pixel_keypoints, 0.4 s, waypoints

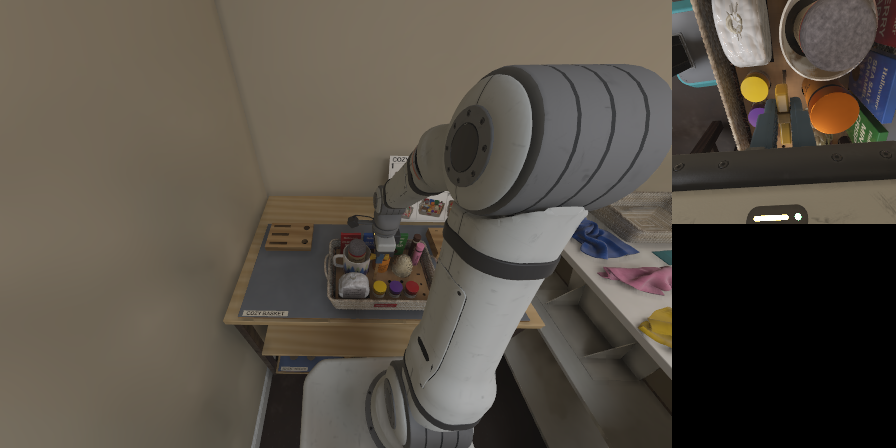R 131 102 692, 0 71 70, 1 -70 71, 12. Base. Camera 748, 0 -71 -70

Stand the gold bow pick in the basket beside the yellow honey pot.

R547509507541553512541546500 B500500500
